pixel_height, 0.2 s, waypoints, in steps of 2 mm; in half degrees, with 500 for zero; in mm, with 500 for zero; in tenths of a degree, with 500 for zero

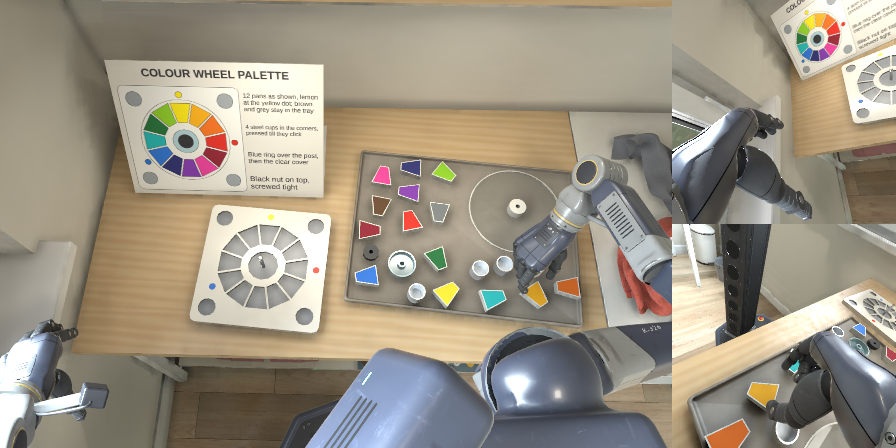R 389 1015 338, 15 95 -29, -88 0 -47, 29, tips 15 16 124, 15 77 125, 6 44 74, -10 40 66, -22 39 60. L -376 795 130, 0 100 0, 33 0 -94, 96, tips 15 12 123, 21 -106 124, 4 -106 125, -13 -107 122, -28 -104 102. Base. Camera 1847, 0 91 41, 100 0 0

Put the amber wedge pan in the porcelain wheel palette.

R540288405498493499499t500500500i500499500m500500501r500500501l500500500 L072371526 B500500500
